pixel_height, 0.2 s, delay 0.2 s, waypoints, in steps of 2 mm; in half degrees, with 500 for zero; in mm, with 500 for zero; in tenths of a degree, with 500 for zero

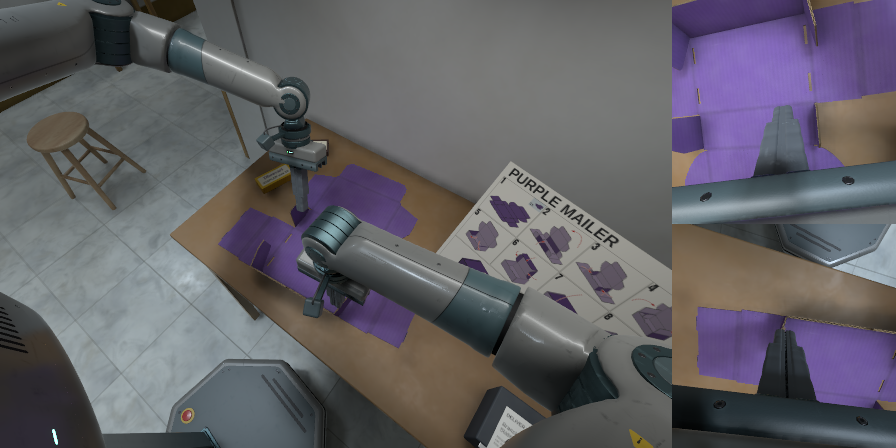R -15 645 224, 0 100 1, -87 -1 50, 0. L -103 655 471, -1 93 -36, -87 18 47, 0. Base. Camera 1568, -2 84 53, 100 3 0

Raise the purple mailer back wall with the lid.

R336299461499500500505 L307185447494505527500 B500500500
